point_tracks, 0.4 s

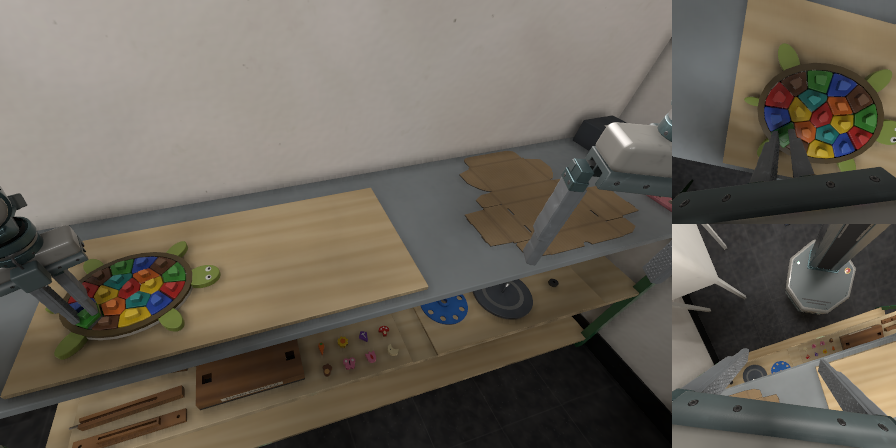R 315 45 395, 0 71 70, -98 -14 14, 128. L -457 157 581, 0 71 70, 79 -43 44, 18. Base. Camera 573, 0 -71 -71
0: (662.6, 181.0, 0.310)
1: (660.7, 269.5, 0.384)
2: (528.1, 250.6, 0.405)
10: (37.4, 269.3, 0.496)
11: (92.2, 304.6, 0.589)
12: (68.5, 316.0, 0.572)
base: (0.000, 0.000, 0.000)

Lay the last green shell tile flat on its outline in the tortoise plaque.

0: (662.7, 181.1, 0.310)
1: (660.6, 269.5, 0.385)
2: (528.1, 250.5, 0.406)
10: (41.4, 273.7, 0.504)
11: (89.9, 310.0, 0.593)
12: (77.5, 316.1, 0.584)
